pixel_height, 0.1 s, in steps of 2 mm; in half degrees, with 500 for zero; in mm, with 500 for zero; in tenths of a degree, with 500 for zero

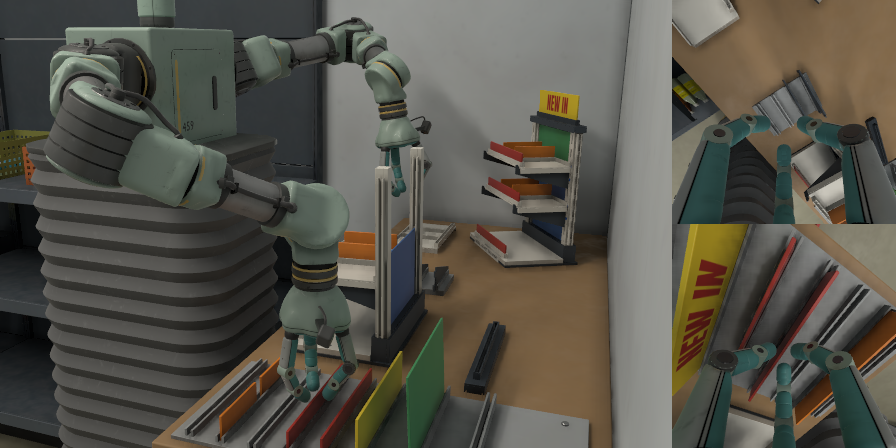R -28 454 853, -1 100 1, -94 -1 34, 20, tips 0 -19 146, 15 9 147, -15 8 147. L 148 301 1451, 17 98 -7, 92 -18 -35, 36, tips 0 26 146, 23 -13 146, -22 -13 147. Base. Camera 1260, 0 25 97, 100 0 0

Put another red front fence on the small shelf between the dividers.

R314395396500500500491t500504500i496498500m505497500 L404186480500500500501i500500500m500500500 B500500500
